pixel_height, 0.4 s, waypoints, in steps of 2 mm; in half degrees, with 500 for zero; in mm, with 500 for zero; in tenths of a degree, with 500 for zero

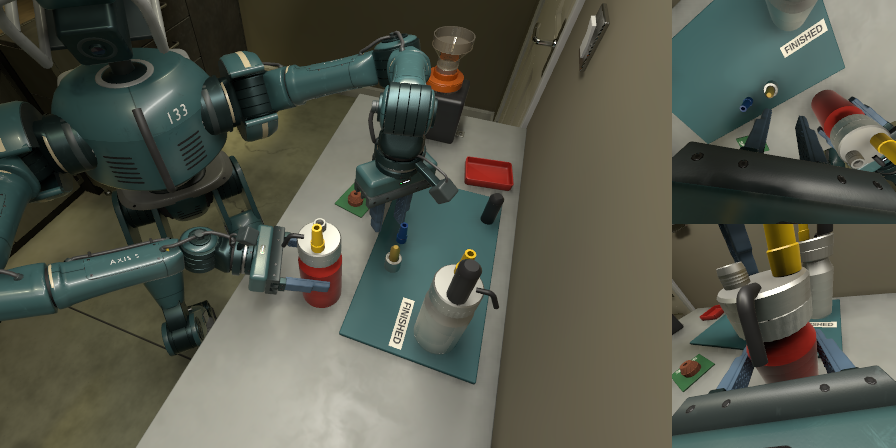R -24 563 371, 97 23 0, 0 0 -100, 74. L 86 482 409, -1 100 0, -91 -1 -42, 34. Base. Camera 1502, 0 77 64, 100 0 0

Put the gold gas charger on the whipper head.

R322265468500500500489 L396240472501478500500 B500500500
